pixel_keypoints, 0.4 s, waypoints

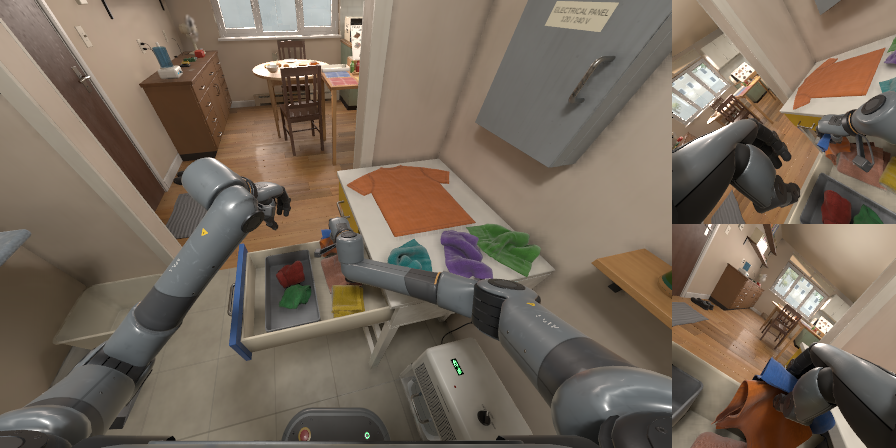R -5 44 826, -7 39 92, -13 -91 38, 3, tips 18 40 123, 25 59 124, 6 59 124, -13 55 121. L -148 -16 579, 3 63 77, -30 75 -60, 31, tips 17 -23 124, 26 -71 125, 6 -71 125, -15 -71 121. Base. Head 0 46. Camera 1416, 0 -70 -72

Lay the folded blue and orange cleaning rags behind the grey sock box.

R500500534498520533497515528t502519491i499487495m500494497r500499500 L429436500t500500500i500501500m500499500r500500500 B500500500
